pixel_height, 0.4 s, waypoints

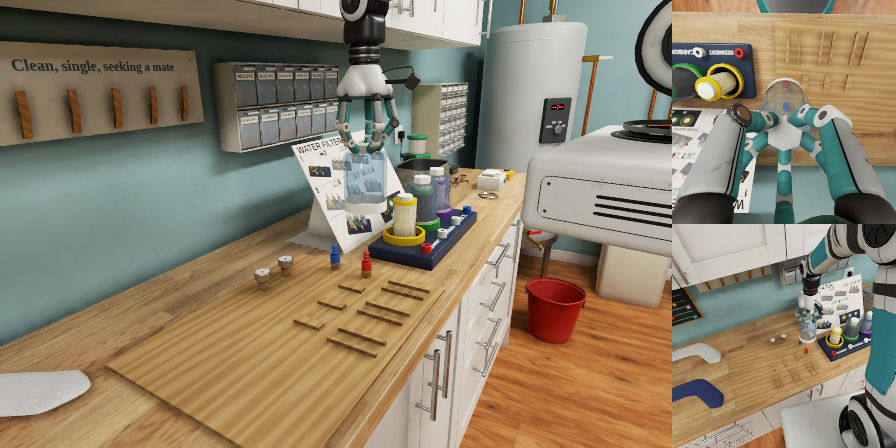R 54 123 819, 0 100 -1, -100 0 -7, 34, tips 0 -24 145, 23 -8 145, 15 20 146, -15 21 146, -23 -8 146. Base. Camera 416, -1 33 94, 100 3 0

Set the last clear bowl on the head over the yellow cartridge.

R401132299501501500486t500519489i472510482m482476482r516472480l530513479
